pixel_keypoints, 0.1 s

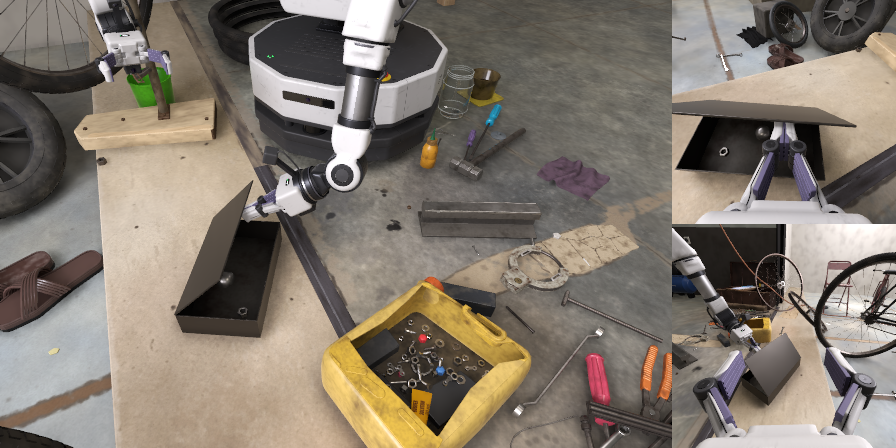R -375 -290 809, 50 66 -57, -86 29 -43, 96. L -170 -22 826, -86 34 37, 2 -70 72, 0. Camera 713, 2 -72 -69

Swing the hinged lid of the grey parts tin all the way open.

R291234500335267500272279500 L434423472389459484386472479
